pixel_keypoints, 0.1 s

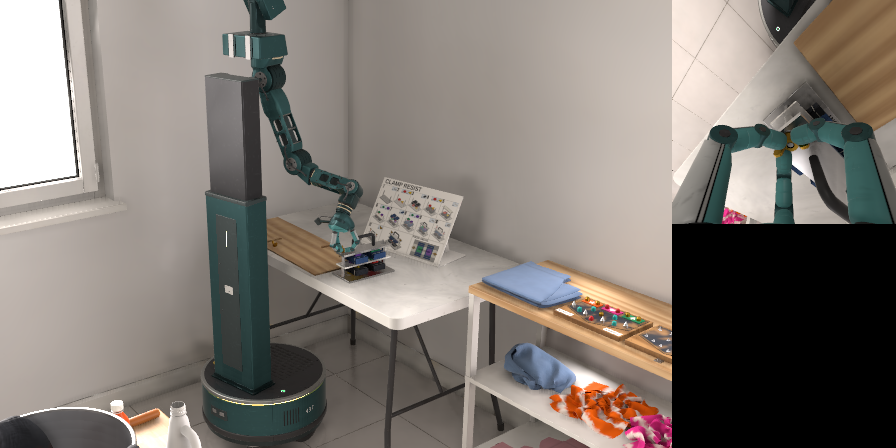R 22 107 3358, 1 95 32, 63 -26 73, 11, tips 0 -6 135, 15 9 136, -16 9 136. Base. Camera 1288, 0 -95 -32

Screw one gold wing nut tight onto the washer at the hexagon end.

R505496500503542502506540499t500510492i482490486m518489485 B500500500
